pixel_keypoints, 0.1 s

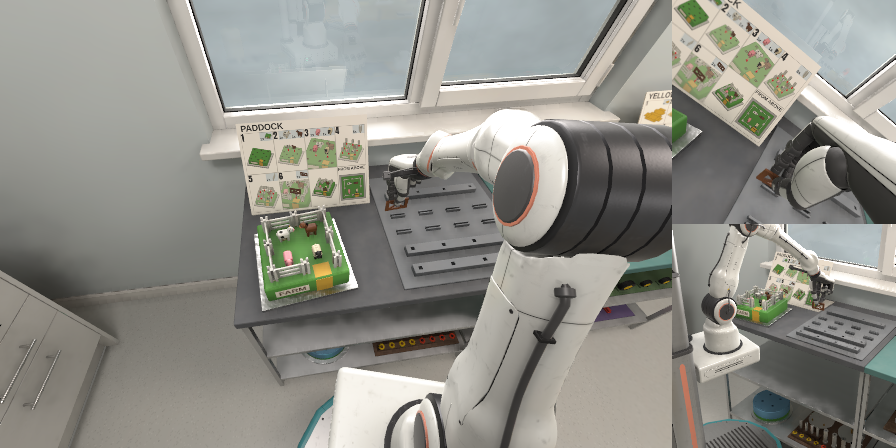R 188 -82 893, 1 64 77, -16 -76 63, 0, tips 21 53 177, 34 73 178, 9 75 178, -14 57 86, -30 57 78. Base. Camera 744, 0 -65 -76

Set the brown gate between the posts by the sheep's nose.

R556418454551468459549461460t501510497i499494498m499496498r500501497l500501498 B500500500
